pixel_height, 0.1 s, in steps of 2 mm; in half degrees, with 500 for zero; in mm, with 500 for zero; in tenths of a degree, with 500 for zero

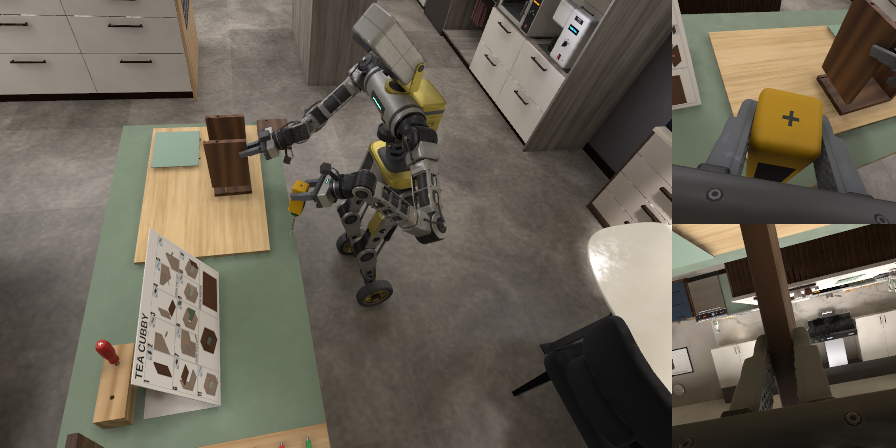R -225 936 1067, -92 35 -18, 19 -1 -98, 16. L -22 841 808, -85 47 26, 29 0 96, 42. Base. Camera 2019, 8 77 63, 99 -11 0

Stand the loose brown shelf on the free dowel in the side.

R242151541500499501484 L297190589500500500490 B500500500
